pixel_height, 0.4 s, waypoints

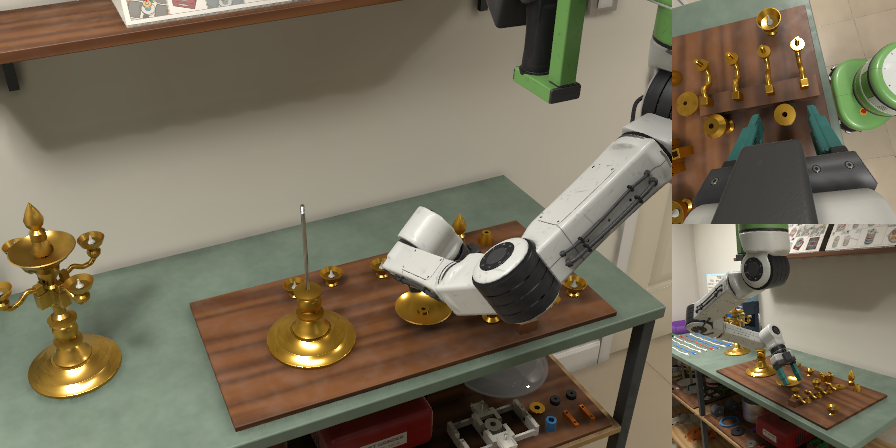R 263 947 1218, 58 79 22, 36 0 -93, 64. Base. Camera 1035, -2 54 84, 100 4 0

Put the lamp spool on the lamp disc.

R492310031500500500486 B500500500
